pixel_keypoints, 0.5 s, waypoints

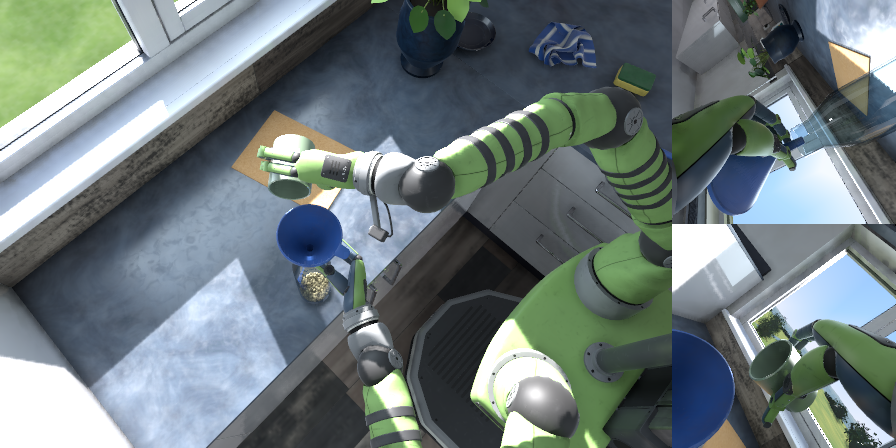R -72 -93 812, -46 -13 88, -85 -22 -48, 81, tips 15 -10 144, 23 85 144, 6 88 144. L -60 54 902, -85 -48 21, -53 79 -31, 9, tips 15 -30 147, 23 -55 144, 6 -54 144. Camera 1138, 1 -37 -93

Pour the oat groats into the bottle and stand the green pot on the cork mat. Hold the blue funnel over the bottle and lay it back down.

R475381528475420518430392544t500507502i499493499m500497499 L522589500465547501471535498t501492499i498508497m499505498
